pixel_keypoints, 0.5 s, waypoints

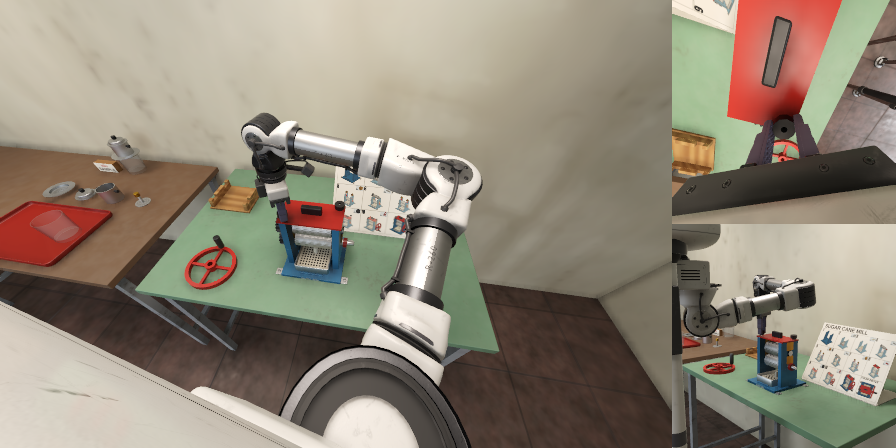R -149 -31 619, 0 68 73, 34 69 -64, 27. Base. Camera 670, 0 -68 -73

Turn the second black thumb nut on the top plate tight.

R437427500449479483442483517 B500500500
